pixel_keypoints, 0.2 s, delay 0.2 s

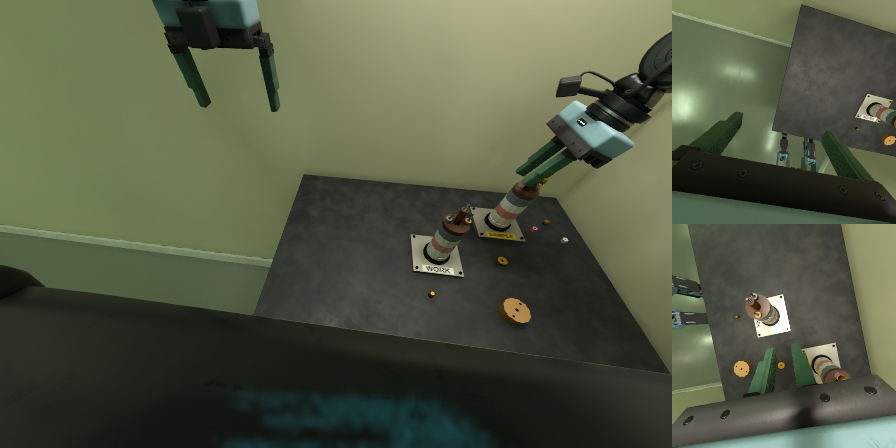R 385 -99 449, -34 55 76, 13 -78 62, 22. L -158 -201 363, 0 62 79, 99 10 -8, 110. Base. Camera 555, 0 -62 -79

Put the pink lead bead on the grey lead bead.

R764345499694436500685415500 L367157499 B529449502
